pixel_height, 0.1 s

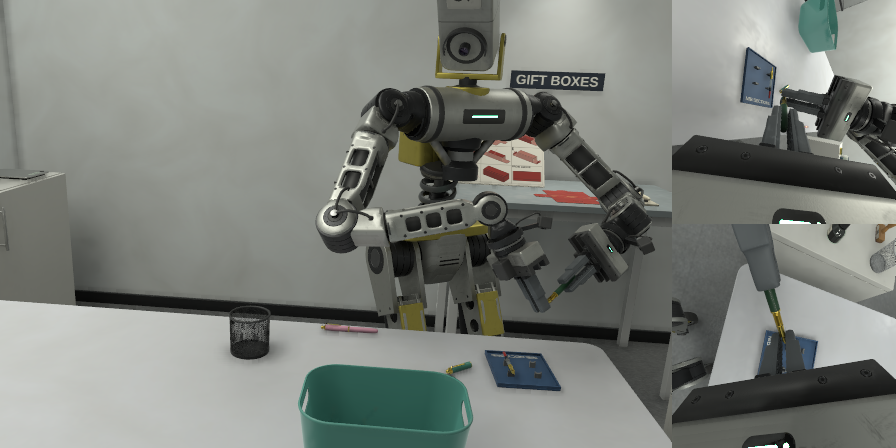R 402 412 1051, 50 85 -17, 31 -36 -88, 7. L 464 378 1085, -73 50 -46, -62 -77 14, 10. Base. Camera 528, 1 25 97, 100 -3 0

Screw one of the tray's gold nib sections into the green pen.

R540303116500500499493 L566282149499501499490
